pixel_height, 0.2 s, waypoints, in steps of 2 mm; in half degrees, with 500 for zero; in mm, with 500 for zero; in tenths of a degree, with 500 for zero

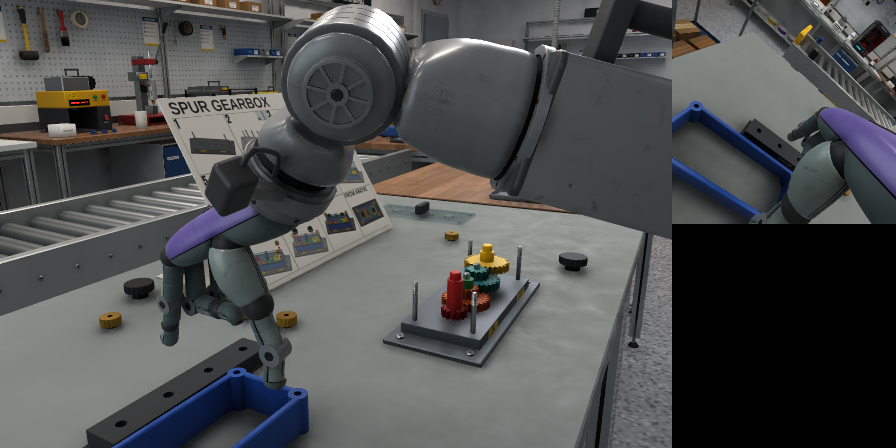R -94 197 383, 0 100 1, -83 -1 55, 61, tips 15 -7 122, 15 101 119, 6 36 87, -9 31 78, -18 32 70. Base. Camera 1137, -1 25 97, 100 2 0

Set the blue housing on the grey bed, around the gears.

R178398458500499500501t500500500i500500500m500500499r500501499l501500500 B500500500
